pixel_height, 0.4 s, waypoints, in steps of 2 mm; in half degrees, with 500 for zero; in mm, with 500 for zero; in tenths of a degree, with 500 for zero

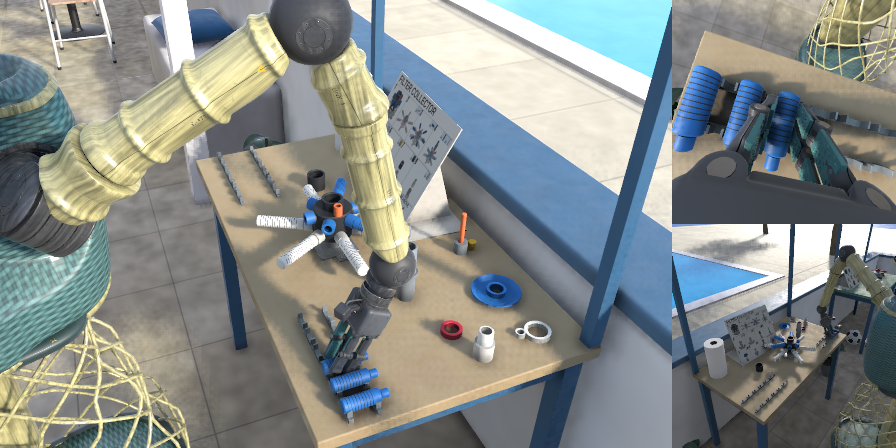R -6 936 887, -43 89 -17, -36 0 93, 27. Base. Camera 1775, -1 57 82, 100 2 0

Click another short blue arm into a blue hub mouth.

R340356422500500500473 B500500500
